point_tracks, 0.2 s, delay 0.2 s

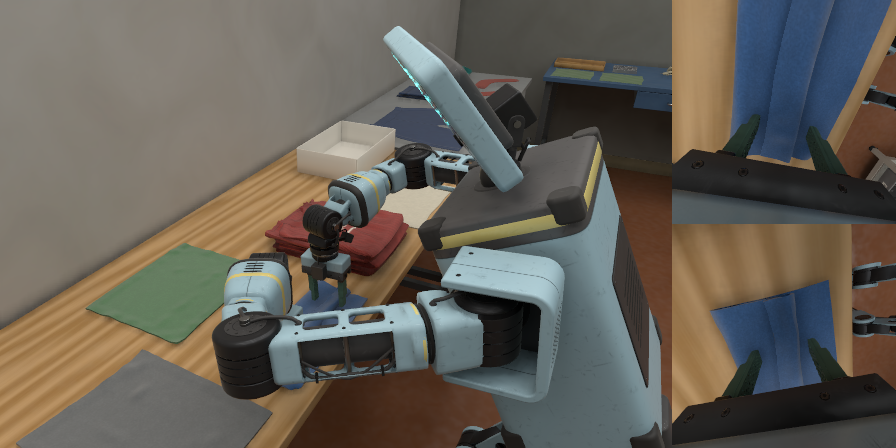R -18 182 1312, 6 90 44, 89 15 -43, 65. L -120 276 1137, 6 89 45, 89 16 -43, 65. Base. Camera 813, 0 -88 -47
0: (324.2, 254.3, 1.260)
1: (312.6, 293.2, 1.330)
2: (343.0, 300.4, 1.294)
10: (272.8, 305.8, 1.083)
11: (296.1, 357.1, 1.119)
12: (262.5, 346.8, 1.155)
base: (0.000, 0.000, 0.000)

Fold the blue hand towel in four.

0: (325.5, 254.8, 1.259)
1: (313.6, 293.6, 1.330)
2: (344.1, 300.8, 1.293)
10: (273.9, 306.3, 1.082)
11: (297.3, 357.6, 1.118)
12: (263.5, 347.4, 1.154)
